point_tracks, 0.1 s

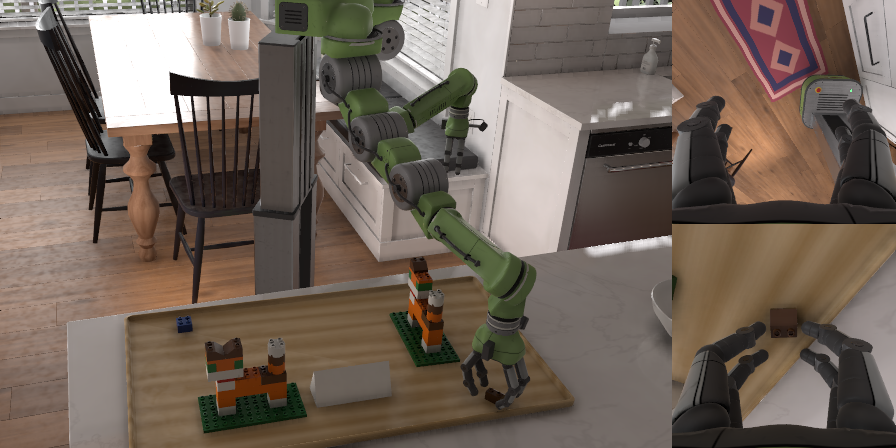R 299 321 1463, -3 89 45, 76 31 -57, 39, tips 19 -27 147, 18 28 147, -18 27 147, -18 -28 146. L 369 -197 2399, -3 89 46, -20 44 -87, 126, tips 18 74 147, 18 -74 147, -18 -74 147, -18 74 147. Base. Camera 982, 3 -89 -46
0: (499.2, 338.8, 1.409)
1: (477.9, 383.7, 1.480)
2: (504.8, 397.2, 1.446)
3: (0.019, -0.027, 0.147)
4: (0.018, 0.028, 0.147)
5: (-0.018, 0.027, 0.147)
6: (-0.018, -0.028, 0.146)
10: (456.6, 124.0, 2.344)
11: (450.9, 169.0, 2.335)
12: (454.1, 151.8, 2.463)
13: (0.018, 0.074, 0.147)
14: (0.018, -0.074, 0.147)
15: (-0.018, -0.074, 0.147)
16: (-0.018, 0.074, 0.147)
base: (0.000, 0.000, 0.000)

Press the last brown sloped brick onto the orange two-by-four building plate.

0: (498.6, 343.3, 1.412)
1: (477.5, 388.0, 1.483)
2: (504.4, 401.5, 1.449)
4: (0.018, 0.027, 0.147)
6: (-0.018, -0.027, 0.147)
10: (456.7, 124.0, 2.344)
11: (450.9, 169.0, 2.335)
12: (454.2, 151.8, 2.462)
